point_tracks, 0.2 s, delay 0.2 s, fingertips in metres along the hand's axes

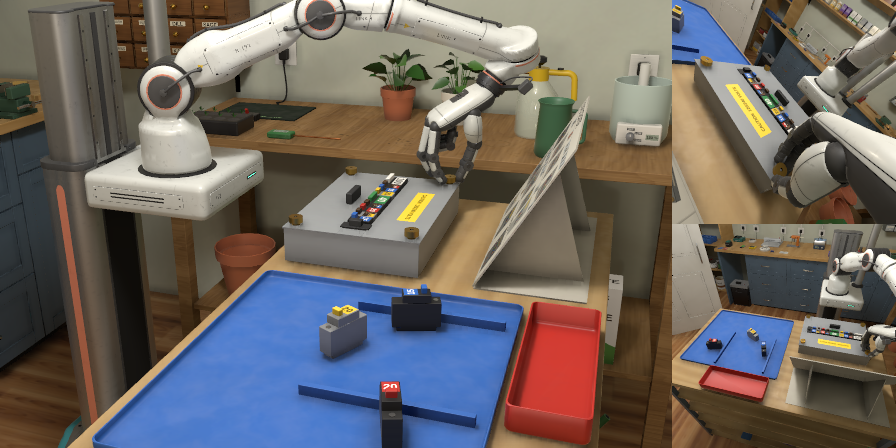R 247 -107 1663, 1 93 36, -100 4 -8, 18, tips 22 47 176, 33 87 178, 9 86 177, -14 57 91, -30 56 82. Base. Camera 599, -2 -93 -36
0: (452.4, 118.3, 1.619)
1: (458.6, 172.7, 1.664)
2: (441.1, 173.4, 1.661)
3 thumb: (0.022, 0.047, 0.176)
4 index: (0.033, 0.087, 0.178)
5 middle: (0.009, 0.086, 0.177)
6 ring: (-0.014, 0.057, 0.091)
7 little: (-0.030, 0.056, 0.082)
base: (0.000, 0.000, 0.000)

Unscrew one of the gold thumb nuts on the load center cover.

0: (451.9, 118.2, 1.619)
1: (453.4, 172.1, 1.668)
2: (445.7, 174.0, 1.656)
3 thumb: (0.022, 0.057, 0.174)
4 index: (0.033, 0.083, 0.177)
5 middle: (0.009, 0.083, 0.176)
6 ring: (-0.014, 0.058, 0.085)
7 little: (-0.029, 0.057, 0.077)
